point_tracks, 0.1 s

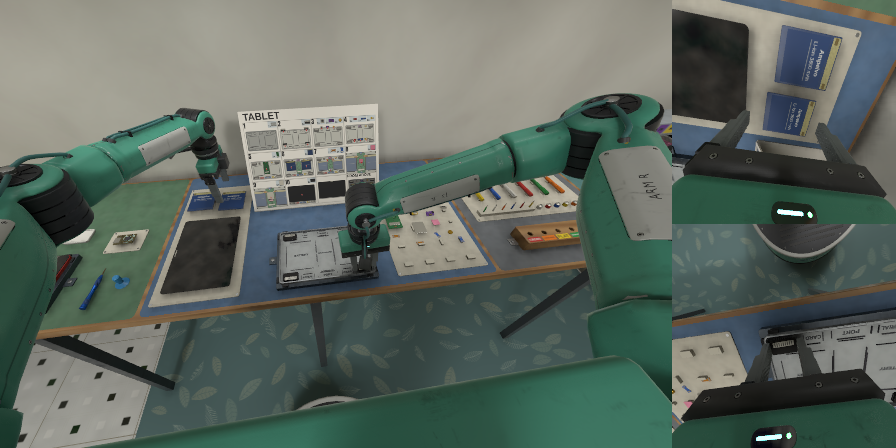R 72 103 647, 9 66 74, -99 16 -3, 37. L -361 -114 793, 0 68 73, -13 -73 68, 98. Base. Camera 573, 0 -67 -74
0: (362.7, 233.5, 0.558)
1: (373.9, 261.1, 0.647)
2: (352.0, 264.7, 0.646)
10: (207.0, 153.4, 0.706)
11: (224.3, 175.8, 0.833)
12: (217.8, 199.2, 0.754)
base: (0.000, 0.000, 0.000)

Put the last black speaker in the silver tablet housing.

0: (362.3, 234.5, 0.561)
1: (373.2, 261.8, 0.651)
2: (352.2, 265.3, 0.650)
10: (207.0, 153.4, 0.706)
11: (224.3, 175.8, 0.834)
12: (217.7, 199.2, 0.754)
